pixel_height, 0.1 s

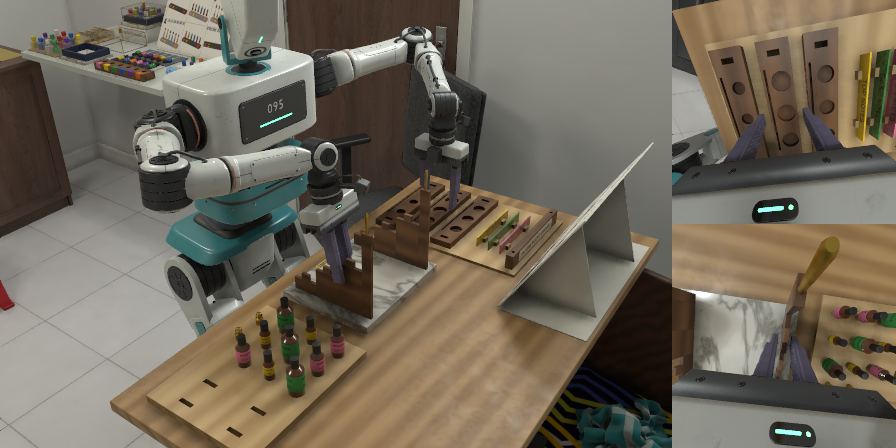R -10 816 1193, 16 98 -12, -60 0 -80, 22. L 238 870 1594, 0 100 0, 79 0 -61, 69. Base. Camera 922, -2 51 86, 100 3 0

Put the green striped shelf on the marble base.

R342270111 L438200048500499500500 B500500500
